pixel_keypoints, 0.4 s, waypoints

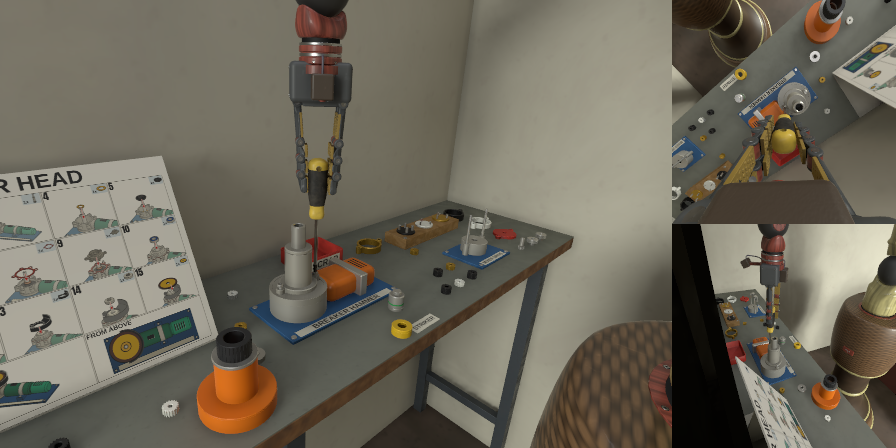R -30 -73 682, -4 93 36, -99 1 -14, 31. Camera 411, 3 -93 -36

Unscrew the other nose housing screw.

R482314496489432474471424521
